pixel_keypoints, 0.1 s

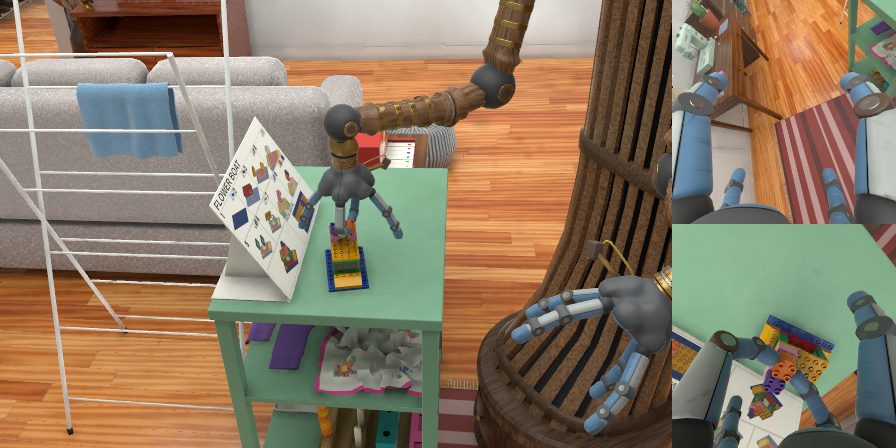R 32 11 1756, 7 82 57, -27 56 -78, 26, tips 0 -22 162, 119 0 176, 0 23 161, -117 0 176. L 344 211 1108, -71 62 34, -17 -61 77, 195, tips 0 110 179, 110 0 179, 0 -110 179, -110 0 179. Base. Camera 1869, -7 -82 -57

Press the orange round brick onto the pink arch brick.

R509445502515502498511514505t500515490i499500500m500478484r498500500 L791638500 B500500500
